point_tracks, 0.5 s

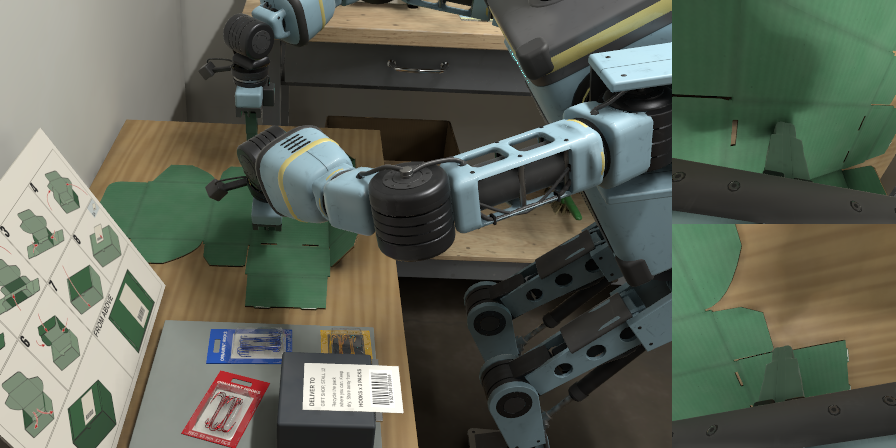R -164 -167 1501, -3 82 57, -1 -57 82, 0. L -113 -1 1324, -5 49 87, 3 -87 49, 0. Base. Camera 1450, 5 -84 -54
0: (249.3, 80.8, 1.433)
1: (250.8, 140.1, 1.492)
2: (251.6, 135.3, 1.509)
10: (268.0, 185.6, 1.220)
11: (270.0, 217.2, 1.329)
12: (269.2, 227.3, 1.319)
base: (0.000, 0.000, 0.000)

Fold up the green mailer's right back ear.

0: (241.9, 105.9, 1.459)
1: (243.2, 163.0, 1.520)
2: (244.1, 157.9, 1.536)
10: (268.0, 194.9, 1.231)
11: (270.2, 226.4, 1.339)
12: (269.4, 236.3, 1.329)
